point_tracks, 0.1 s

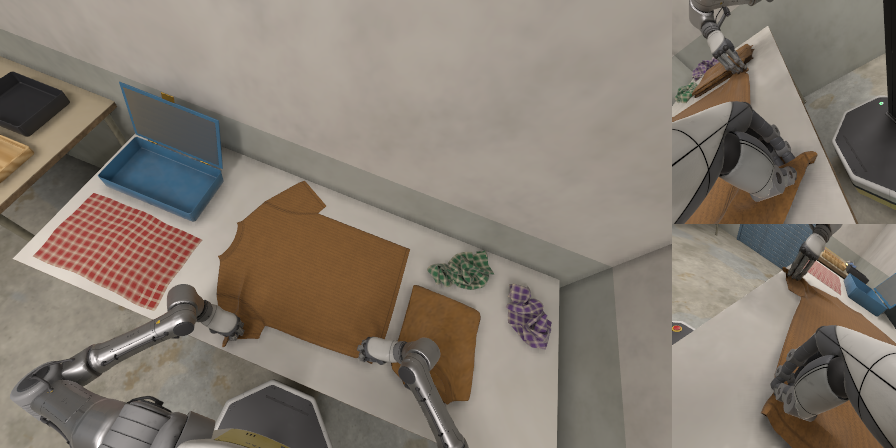R 108 454 1086, -19 53 83, -92 -39 3, 0, tips 20 54 129, 26 60 135, 6 59 134, -11 56 132. L -358 367 1067, -13 53 84, -97 -25 1, 1, tips 18 -45 132, 24 -62 135, 6 -63 135, -11 -60 132. Base. Camera 1982, 14 -47 -87
0: (377.5, 349.9, 0.986)
1: (369.5, 358.1, 1.085)
2: (364.1, 355.7, 1.086)
3: (0.020, 0.054, 0.129)
4: (0.026, 0.060, 0.135)
5: (0.006, 0.059, 0.134)
6: (-0.011, 0.056, 0.132)
10: (221.2, 323.4, 0.966)
11: (224.3, 332.3, 1.067)
12: (230.5, 333.9, 1.066)
13: (0.018, -0.045, 0.132)
14: (0.024, -0.062, 0.135)
15: (0.006, -0.063, 0.135)
16: (-0.011, -0.060, 0.132)
base: (0.000, 0.000, 0.000)

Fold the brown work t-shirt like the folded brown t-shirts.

0: (377.5, 350.0, 0.986)
1: (369.5, 358.1, 1.085)
2: (364.1, 355.8, 1.086)
3: (0.022, 0.075, 0.117)
4: (0.022, 0.042, 0.126)
5: (0.006, 0.049, 0.130)
10: (220.9, 321.6, 0.956)
11: (224.2, 330.9, 1.056)
12: (230.1, 332.4, 1.056)
13: (0.018, -0.055, 0.128)
14: (0.023, -0.054, 0.132)
15: (0.006, -0.060, 0.133)
16: (-0.011, -0.060, 0.131)
